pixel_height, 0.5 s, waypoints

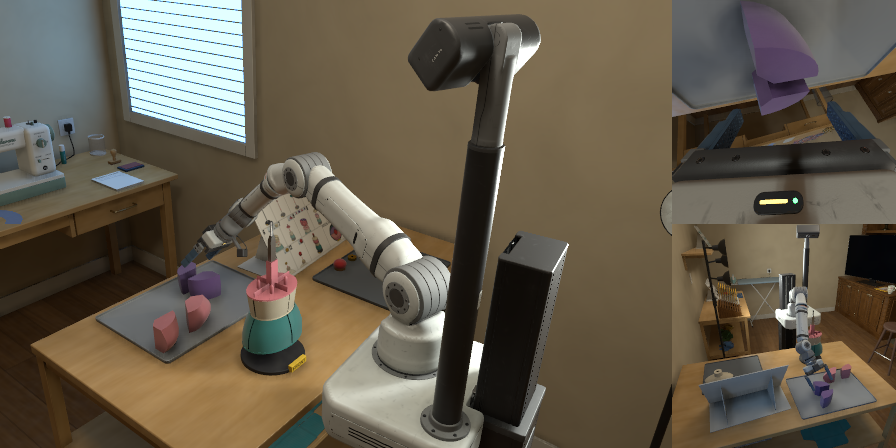R -388 861 1576, -65 75 10, -42 -25 -88, 110. Base. Camera 977, 2 42 91, 100 -4 0

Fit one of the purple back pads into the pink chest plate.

R185270066501502500500 B500500500
